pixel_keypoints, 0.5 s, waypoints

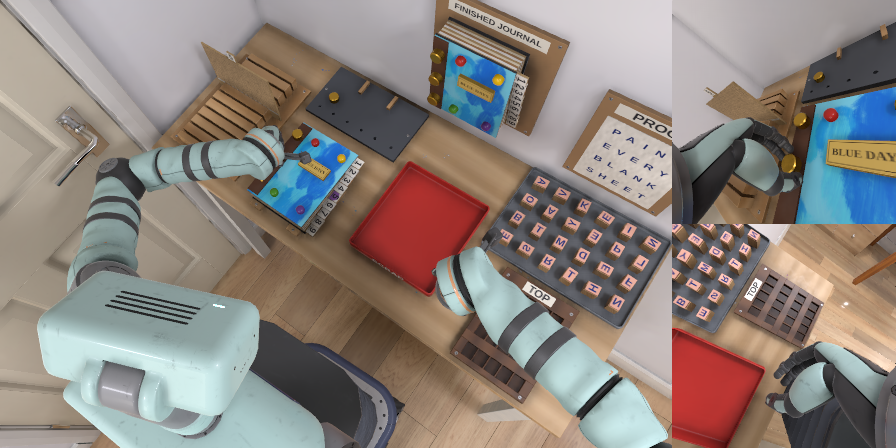R 176 95 871, -30 -28 91, 47 79 39, 19, tips 12 24 104, 20 55 105, 5 56 105. L -122 -149 1118, 13 37 92, 20 90 -39, 25, tips 11 -21 104, 20 -59 105, 5 -58 105. Base. Camera 1029, -12 -36 -92

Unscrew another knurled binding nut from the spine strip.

R641628500598568499608597501t500500500i500501500m500500500 L429350500445411499441380501t500501500i500500500m500499500 B500500500
